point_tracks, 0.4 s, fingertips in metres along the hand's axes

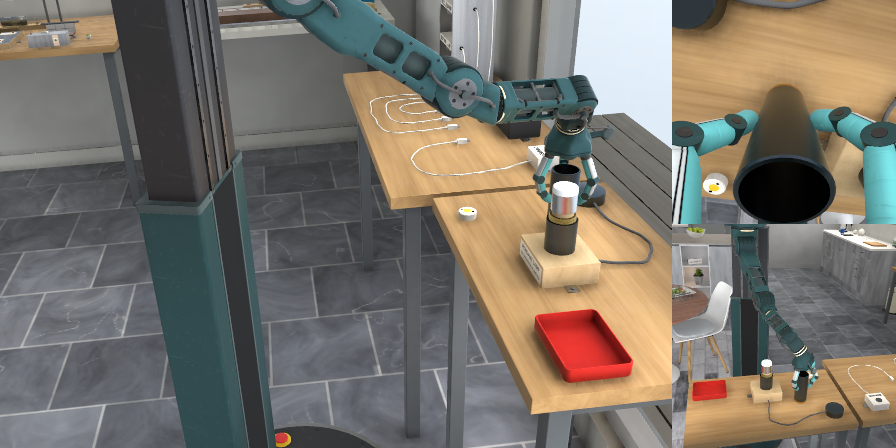R 470 -64 1530, 5 88 47, -23 47 -85, 52, tips 0 -35 152, 31 18 152, -28 16 151. Base. Camera 1579, -5 -88 -47
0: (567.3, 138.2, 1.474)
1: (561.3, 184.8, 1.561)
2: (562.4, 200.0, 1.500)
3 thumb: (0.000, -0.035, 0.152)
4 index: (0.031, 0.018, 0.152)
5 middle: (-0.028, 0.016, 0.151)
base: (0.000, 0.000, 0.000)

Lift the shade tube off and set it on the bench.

0: (567.3, 138.1, 1.474)
1: (561.2, 184.2, 1.563)
2: (562.4, 200.3, 1.498)
3 thumb: (0.000, -0.038, 0.152)
4 index: (0.033, 0.019, 0.152)
5 middle: (-0.031, 0.018, 0.152)
